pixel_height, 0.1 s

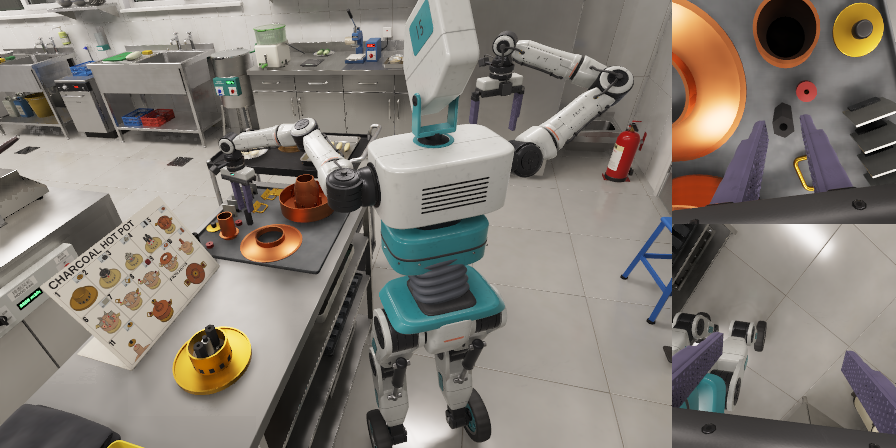R 465 530 1244, 0 100 0, 98 0 21, 128. L -405 779 1278, 0 100 0, -85 0 53, 36. Base. Camera 859, -5 57 82, 100 8 0

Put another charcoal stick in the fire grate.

R492128329 L246209067500500500500 B500500500
